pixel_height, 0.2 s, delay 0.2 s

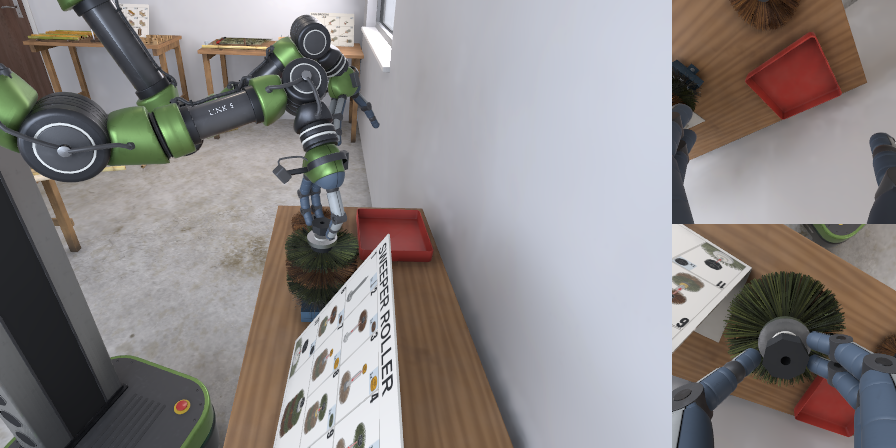R -13 388 603, 0 100 1, -52 -1 85, 40, tips 0 -29 145, 12 28 147, -12 28 147. L 58 326 915, 29 93 -24, 63 0 78, 126, tips 0 85 140, 12 -84 141, -12 -84 141. Base. Camera 601, 2 54 84, 100 -3 0

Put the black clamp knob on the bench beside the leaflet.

R322222214499546500486t500510498i500491498m500491499 L355132274t500500500i500499500m500499500 B500500500
